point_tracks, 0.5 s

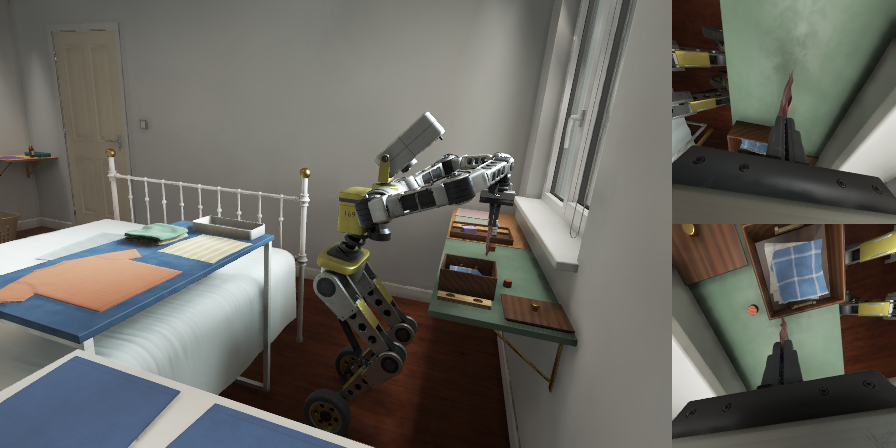R 564 -3 1343, -6 96 26, -93 -15 35, 2. L 639 -49 1520, -13 99 7, 93 15 -35, 2. Base. Camera 1287, 6 -96 -26
0: (497.1, 189.2, 1.313)
1: (494.7, 222.6, 1.340)
2: (488.1, 221.6, 1.347)
10: (496.3, 181.7, 1.512)
11: (494.4, 211.3, 1.517)
12: (488.7, 210.6, 1.524)
base: (0.000, 0.000, 0.000)

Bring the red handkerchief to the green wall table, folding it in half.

0: (497.3, 189.1, 1.310)
1: (495.3, 222.6, 1.337)
2: (487.8, 221.5, 1.346)
10: (496.6, 181.8, 1.510)
11: (494.6, 211.4, 1.515)
12: (489.2, 210.8, 1.522)
base: (0.007, 0.000, 0.047)
